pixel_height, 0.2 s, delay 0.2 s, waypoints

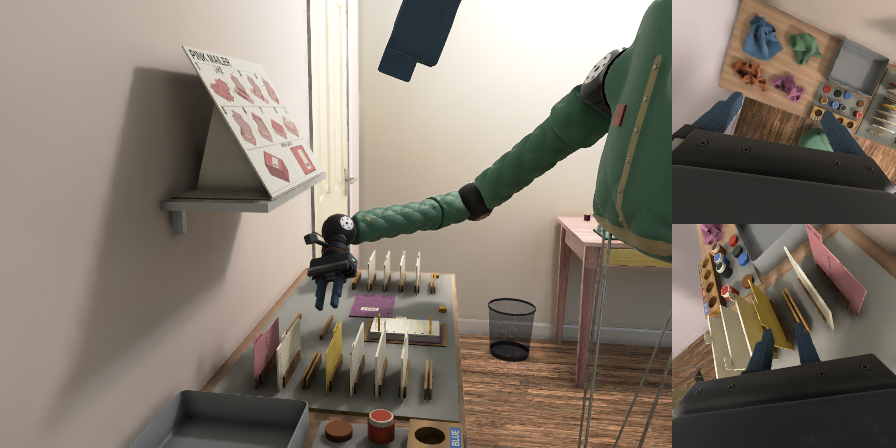R -27 433 1179, -14 65 -75, -86 29 42, 30. L 37 -31 286, -36 93 1, 4 0 100, 110. Base. Camera 573, 0 21 98, 100 1 0

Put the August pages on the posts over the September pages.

R303304150523478516500 L409045605501501499500 B500500500
